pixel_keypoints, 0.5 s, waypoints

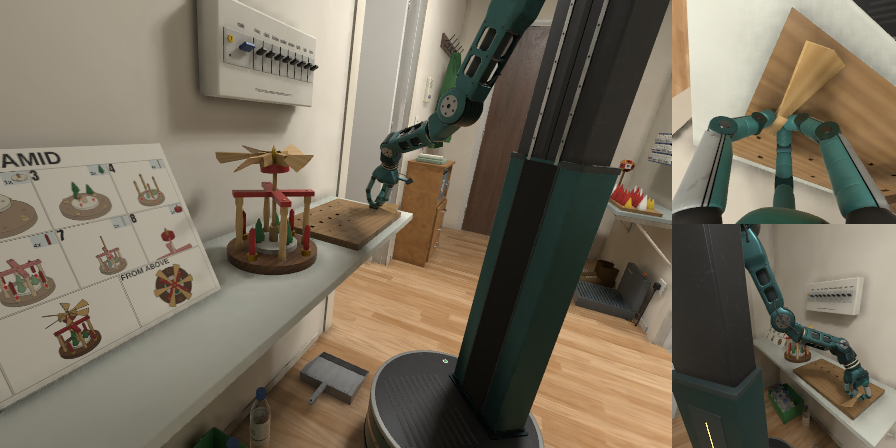R 145 -78 1230, -32 85 41, -46 24 -86, 7, tips 0 -20 152, 6 4 152, -7 4 152. Base. Camera 1112, 9 -94 -32

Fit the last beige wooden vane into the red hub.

R550404476539449473537450480t500510496i488492491m512493492
